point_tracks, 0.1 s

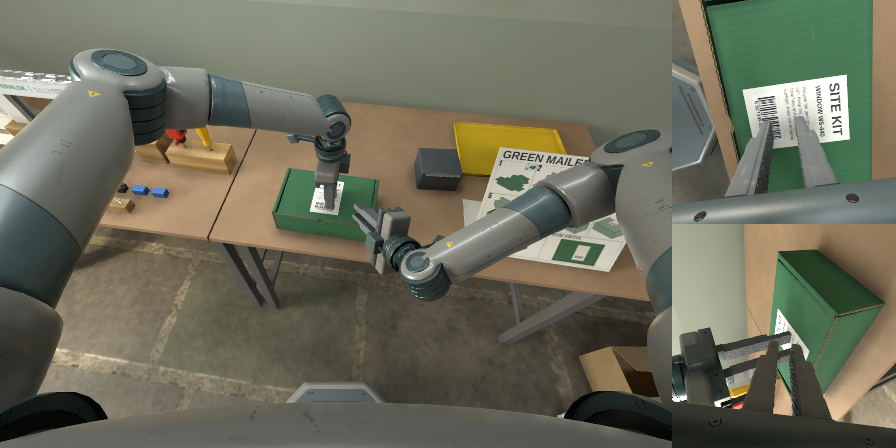R 56 -28 733, -37 -44 82, -8 89 45, 14. L -14 -66 825, 0 55 83, 16 -82 55, 26. Base. Head 0 56. Camera 740, 0 -56 -83
0: (383.6, 235.1, 0.635)
1: (359.5, 204.6, 0.725)
2: (357.8, 217.7, 0.741)
10: (329.4, 166.9, 0.725)
11: (331.4, 191.7, 0.837)
12: (328.5, 205.2, 0.812)
base: (0.000, 0.000, 0.000)
head: (-0.001, 0.978)

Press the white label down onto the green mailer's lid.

0: (383.6, 234.8, 0.636)
1: (359.5, 204.5, 0.727)
2: (357.8, 217.5, 0.742)
10: (328.4, 163.4, 0.717)
11: (330.5, 189.3, 0.830)
12: (327.5, 202.8, 0.804)
head: (-0.001, 0.977)
